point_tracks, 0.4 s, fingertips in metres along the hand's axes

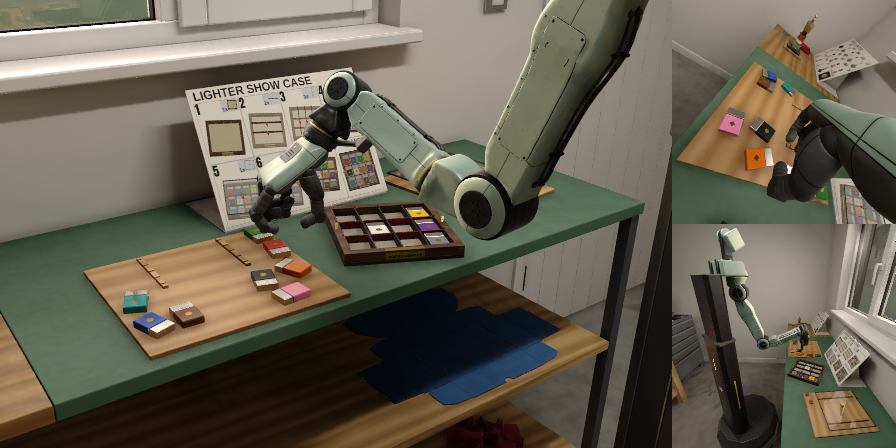R -83 12 1348, 1 90 43, -93 17 -33, 23, tips 22 27 128, 22 86 130, 8 53 89, -14 49 79. Base. Camera 629, 1 -92 -40
0: (285.9, 167.3, 1.296)
1: (300.1, 227.7, 1.355)
2: (277.1, 232.0, 1.341)
3 thumb: (0.022, 0.027, 0.128)
4 index: (0.022, 0.086, 0.130)
5 middle: (0.008, 0.053, 0.089)
6 ring: (-0.014, 0.049, 0.079)
base: (0.000, 0.000, 0.000)

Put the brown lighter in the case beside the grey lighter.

0: (232.5, 184.1, 1.228)
1: (249.1, 248.5, 1.282)
2: (225.0, 253.8, 1.264)
5 middle: (0.008, 0.052, 0.089)
6 ring: (-0.014, 0.048, 0.079)
